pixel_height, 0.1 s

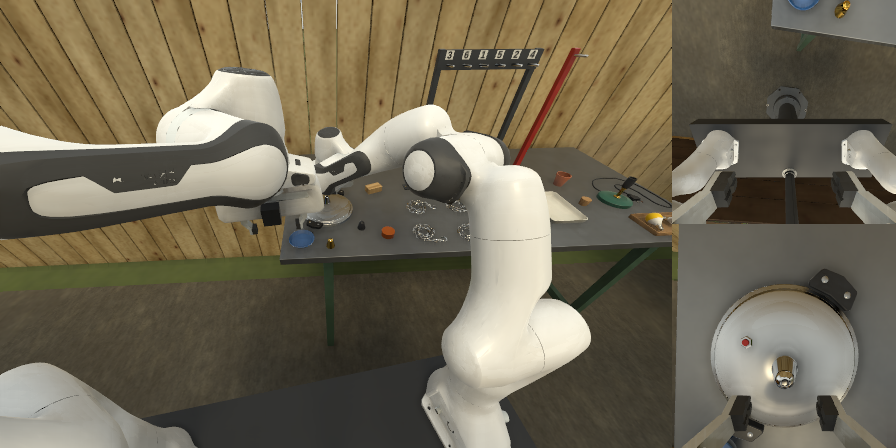R -37 574 847, -5 96 26, 98 0 19, 55. L -125 355 399, 0 100 0, 98 0 19, 80. Camera 672, 0 66 75, 100 0 0

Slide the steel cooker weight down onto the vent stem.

R326185134499500500500
